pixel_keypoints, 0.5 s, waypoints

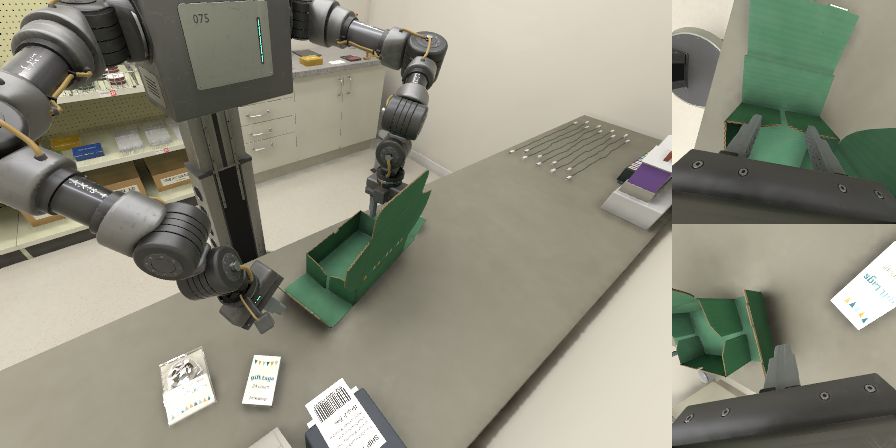R -121 175 627, 33 48 81, -54 80 -25, 0. L 133 -15 845, -2 77 64, 76 42 -49, 61. Camera 630, 4 -75 -66

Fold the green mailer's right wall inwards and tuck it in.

R434605594458622587453632587 L551442512559505509532486514
